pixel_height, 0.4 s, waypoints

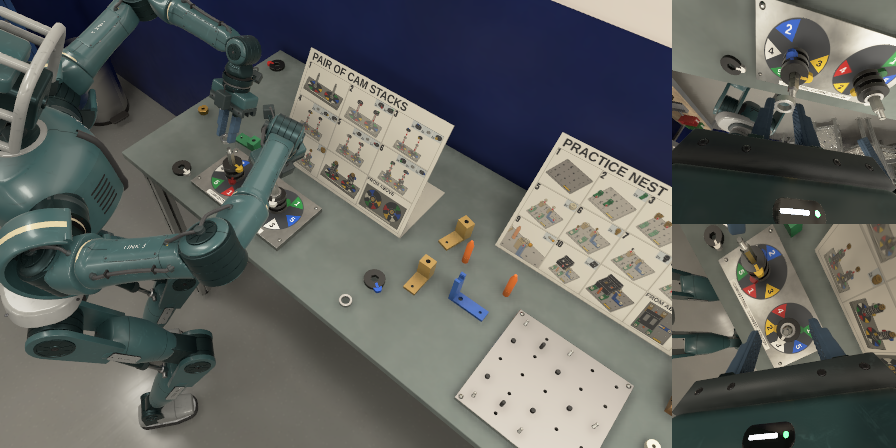R -149 878 794, -24 90 37, 84 0 55, 67. L -268 881 914, -30 90 -32, 75 1 -67, 27. Base. Camera 1038, 0 81 59, 100 0 0

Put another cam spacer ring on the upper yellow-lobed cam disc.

R271169160 L226137156500500499491 B500500500
